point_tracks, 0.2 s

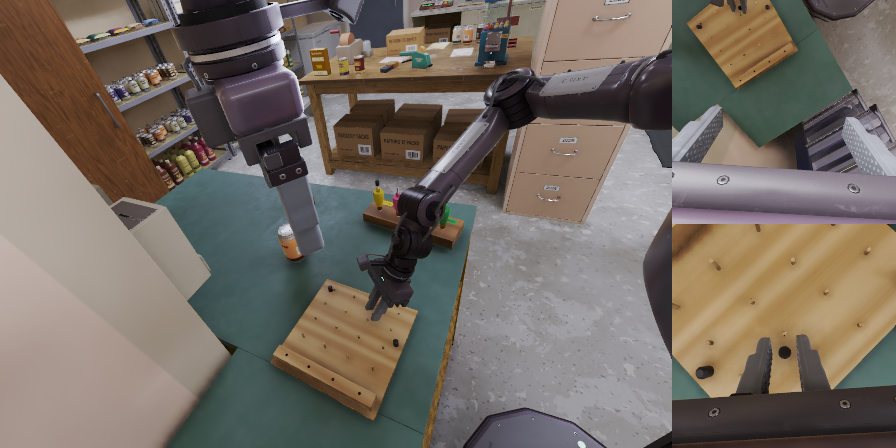R 90 207 727, -32 82 48, -34 -57 75, 22. L -45 -21 291, 17 75 64, 39 55 -74, 110. Base. Camera 677, -17 -75 -64
0: (393.0, 272.6, 0.669)
1: (376.3, 316.8, 0.711)
2: (368.8, 303.0, 0.743)
10: (241.9, 65.6, 0.214)
11: (309.7, 241.0, 0.243)
12: (271.8, 172.1, 0.340)
base: (0.000, 0.000, 0.000)

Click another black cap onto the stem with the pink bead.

0: (393.3, 275.5, 0.676)
1: (376.7, 319.1, 0.717)
2: (369.2, 305.3, 0.749)
10: (241.8, 65.5, 0.215)
11: (309.7, 240.7, 0.243)
12: (271.8, 172.1, 0.340)
